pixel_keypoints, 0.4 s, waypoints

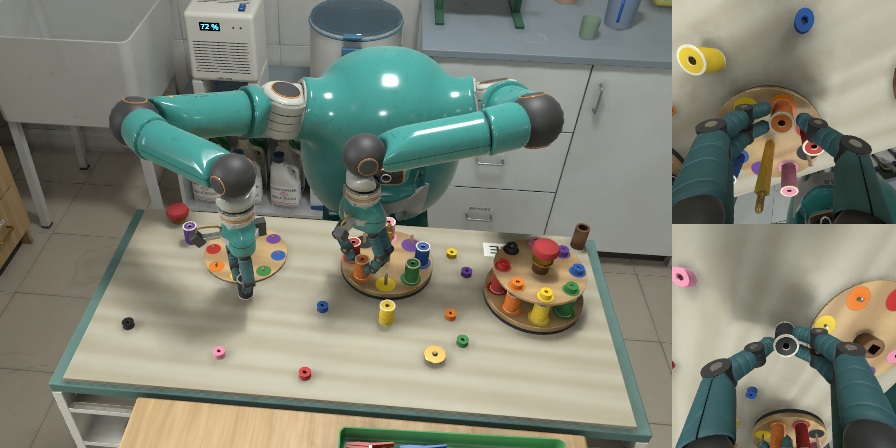R -166 101 1195, -1 76 65, -32 -62 71, 18, tips 0 -17 145, 12 17 146, -12 18 146. L 46 66 1225, 0 76 65, -82 -38 44, 28, tips 0 22 145, 12 -22 146, -12 -23 146. Base. Camera 920, 1 -76 -65

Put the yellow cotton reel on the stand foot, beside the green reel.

R435473508440556512436543503t500511496i500491497m500490497 L528465482514532485538551481t500505500i500497500m500498500 B500500500
